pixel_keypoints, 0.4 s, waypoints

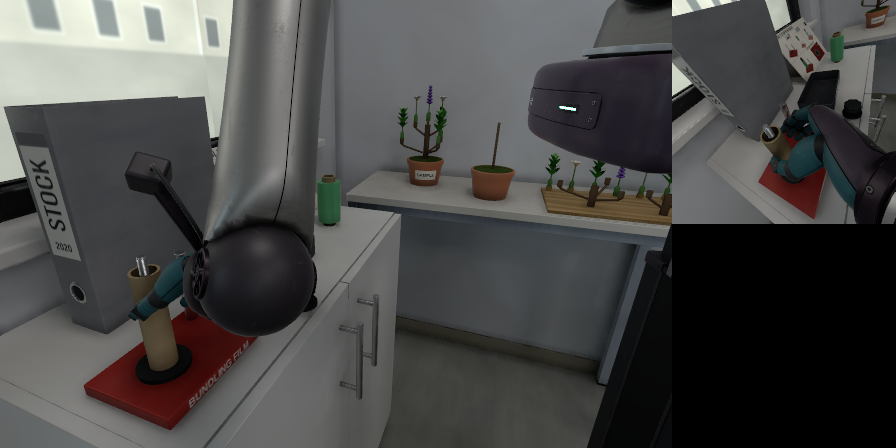R -205 84 424, -80 48 36, 19 -35 92, 42, tips 15 21 124, 21 77 125, 4 78 125, -13 79 122, -27 82 109. Base. Camera 344, -1 -93 -36

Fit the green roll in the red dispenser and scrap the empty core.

R390538504297637496336589510t500494501i500502501m500501501r500500500l500500500 B500500500
